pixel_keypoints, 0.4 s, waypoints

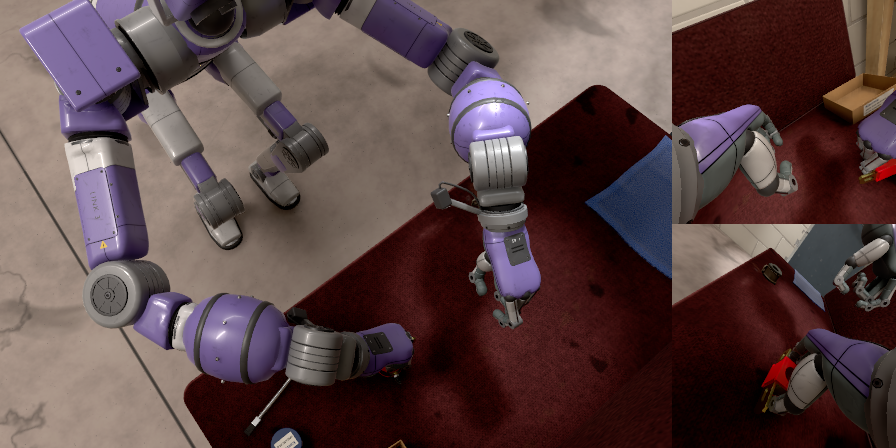R 82 224 963, 12 54 83, 90 -42 14, 33, tips 18 15 124, 15 83 125, 6 43 69, -10 42 61. L 228 122 874, -9 62 78, -40 -74 55, 15, tips 17 -26 106, 17 -68 108, 6 -43 74, -10 -40 66. Camera 986, -6 -46 -89

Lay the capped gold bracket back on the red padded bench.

R542652485530709486565683487t498494500i501508500m500501505r500498505 L675551499644608498656633501t500500500i500500500m500500499r500500499
